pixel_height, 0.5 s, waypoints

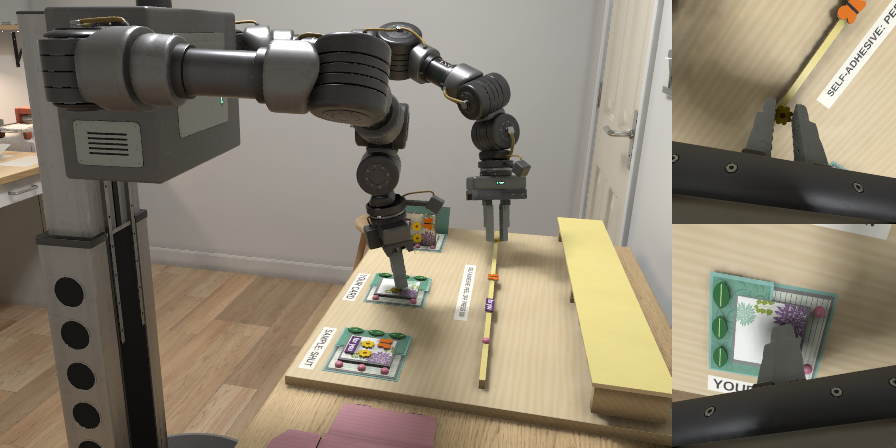R 117 430 1025, 21 98 3, 14 0 -99, 0. L 329 400 1192, 3 97 -26, -99 0 -12, 18. Base. Camera 474, 0 30 95, 100 0 0

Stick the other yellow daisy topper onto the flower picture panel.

R400282039500500500501 L496235073500500500491 B500500500
